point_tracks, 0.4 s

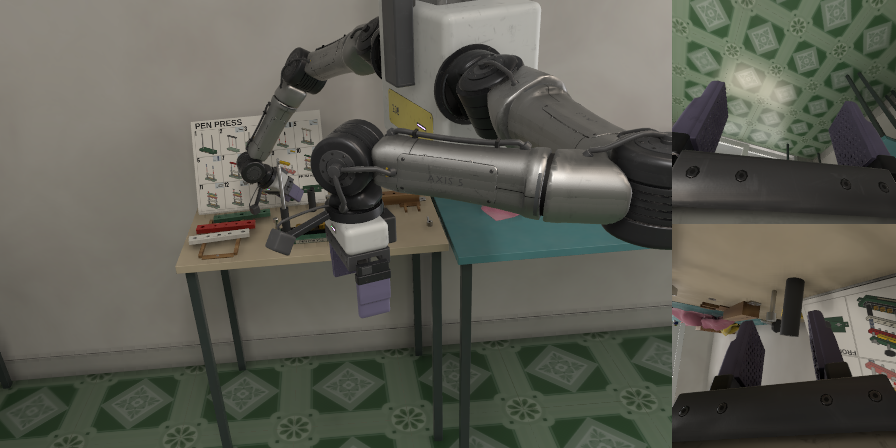R -131 -89 1964, 66 43 61, -66 -4 75, 42. L 30 77 824, 8 89 45, -30 -41 86, 94. Base. Camera 1628, -8 -89 -45
0: (263.3, 175.0, 1.891)
1: (298.4, 193.9, 1.941)
2: (286.0, 193.7, 1.987)
10: (352.2, 197.8, 0.770)
11: (344.7, 262.7, 0.873)
12: (374.3, 306.3, 0.774)
base: (0.000, 0.000, 0.000)

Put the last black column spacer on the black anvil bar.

0: (261.6, 184.7, 1.906)
1: (300.0, 194.5, 1.955)
2: (289.9, 189.5, 2.003)
10: (352.0, 197.7, 0.770)
11: (344.4, 262.5, 0.873)
12: (374.0, 306.2, 0.774)
